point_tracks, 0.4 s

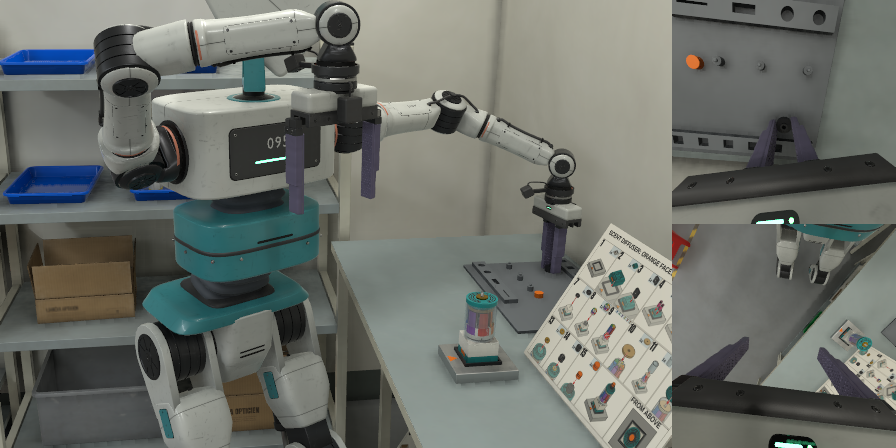R -4 -41 1228, -2 95 32, 78 -19 60, 128. L 528 102 1975, -1 95 32, -38 -30 87, 27. Base. Camera 1514, 1 -95 -31
0: (333.8, 118.4, 1.190)
1: (293.2, 204.6, 1.184)
2: (369.2, 188.5, 1.272)
10: (554.9, 218.2, 1.937)
11: (544.2, 261.4, 1.996)
12: (556.0, 267.9, 1.955)
base: (0.000, 0.000, 0.000)

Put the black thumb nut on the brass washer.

10: (555.7, 208.0, 1.925)
11: (546.3, 252.5, 1.978)
12: (555.4, 257.4, 1.947)
